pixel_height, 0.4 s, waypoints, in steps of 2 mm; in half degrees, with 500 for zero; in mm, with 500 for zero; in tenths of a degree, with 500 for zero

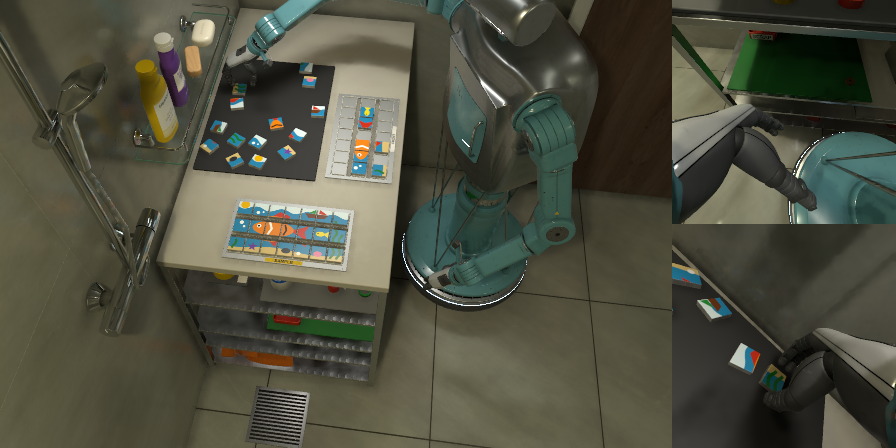R -293 1362 1401, 1 100 0, -100 1 10, 44, tips 15 17 125, 21 77 126, 4 77 126. L 335 1747 939, 24 75 62, 82 -50 29, 96, tips 15 12 123, 21 -106 124, 4 -106 125. Base. Camera 2219, 0 84 54, 100 0 0

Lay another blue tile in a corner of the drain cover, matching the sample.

R238081422500500501501t500499500i500499500m500499500 L441272236 B499500500
